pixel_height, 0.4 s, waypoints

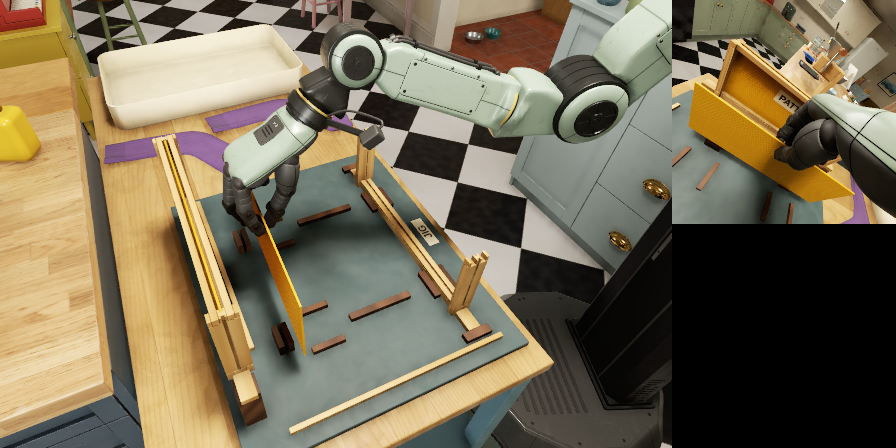R -104 482 462, -10 99 -5, -90 -11 -41, 0, tips 20 48 149, 30 65 150, 9 65 150, -13 46 70. Base. Camera 658, 0 73 69, 100 -1 0

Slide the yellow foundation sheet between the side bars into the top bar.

R350164234492498518500t502518493i498492497m499492496r500501499 B500500500
